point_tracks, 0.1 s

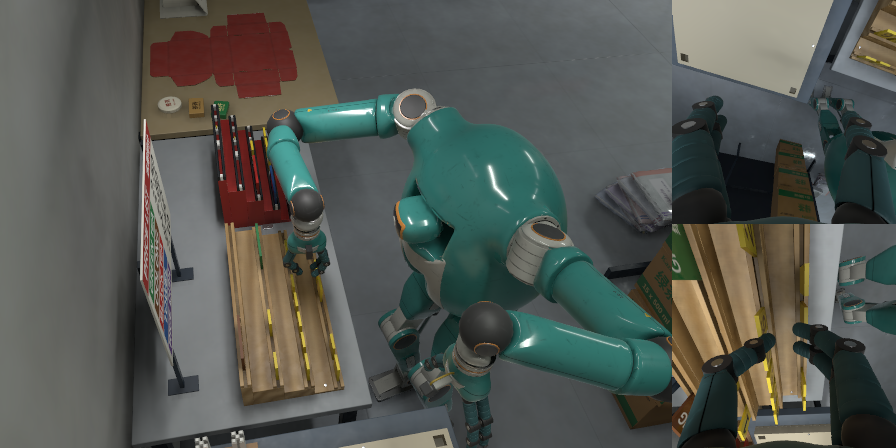R -72 111 1448, -4 64 76, 98 -10 14, 19, tips 0 -18 145, 12 17 147, -12 18 146. L 194 296 982, -4 66 75, -42 -69 58, 126, tips 0 75 145, 12 -74 147, -12 -74 147. Base. Camera 2083, 4 -65 -76
0: (305.8, 237.8, 1.357)
1: (297.7, 269.4, 1.446)
2: (313.4, 267.6, 1.451)
3: (0.000, -0.018, 0.145)
4: (0.012, 0.017, 0.147)
5: (-0.012, 0.018, 0.146)
10: (467.1, 367.1, 0.892)
11: (429.1, 364.7, 1.025)
12: (476.8, 441.4, 0.940)
13: (0.000, 0.075, 0.145)
14: (0.012, -0.074, 0.147)
15: (-0.012, -0.074, 0.147)
base: (0.000, 0.000, 0.000)

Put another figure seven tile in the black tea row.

0: (314.3, 257.7, 1.336)
1: (305.5, 288.7, 1.424)
2: (321.5, 286.8, 1.430)
4: (0.012, 0.018, 0.147)
10: (467.4, 367.4, 0.892)
11: (429.4, 364.8, 1.025)
12: (477.0, 441.6, 0.940)
